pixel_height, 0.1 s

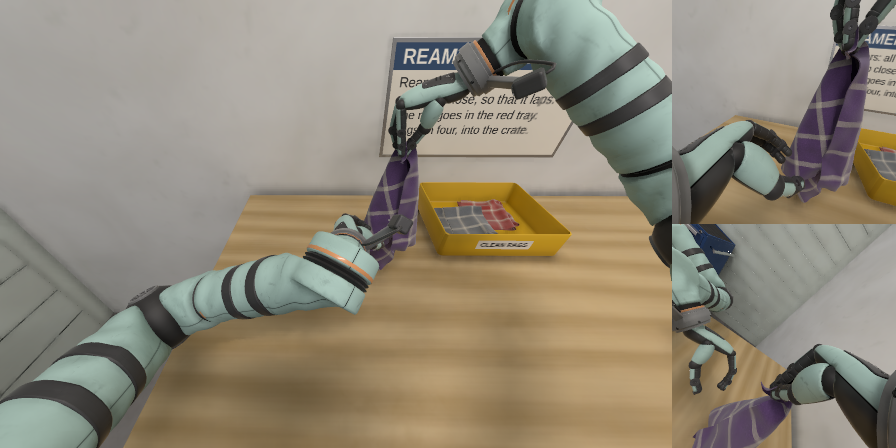R 109 157 375, -13 99 5, -94 -14 31, 0, tips 12 37 105, 18 41 105, 3 42 107. L 65 301 326, 64 63 44, 55 3 -84, 28, tips 13 -19 104, 18 -60 105, 4 -60 105. Base. Head 0 30. Camera 490, 0 64 77, 100 0 0

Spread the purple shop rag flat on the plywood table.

R403149333500500500501t505529485i497482491m501487493 L381241173503497490499t500500500i500500501m500500500 B500500500 E500499
